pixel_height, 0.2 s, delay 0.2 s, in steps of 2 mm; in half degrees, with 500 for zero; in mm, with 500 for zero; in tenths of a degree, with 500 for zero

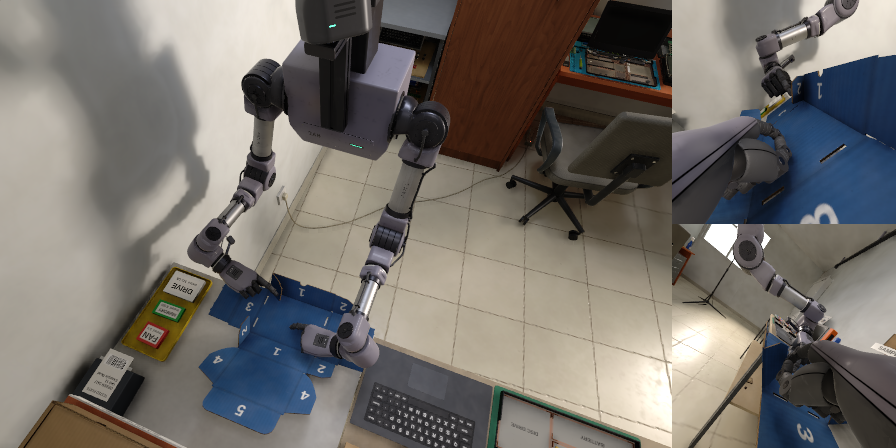R -226 1079 444, 35 91 -22, 78 -42 -47, 0, tips 33 78 94, 26 109 121, 5 40 64, -11 37 59, -27 36 54. L -66 1112 302, -30 95 11, 89 32 -31, 0, tips 32 -78 95, 26 -110 121, 5 -40 64, -11 -37 59, -27 -36 55. Base. Camera 1921, 1 84 54, 100 -1 0

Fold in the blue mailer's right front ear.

R266288419505479507500t500500501i500500501m500500500r500500500l500500500 L310338401499500497500t500500500i499515504m500500500r500500500l500500501 B500500500
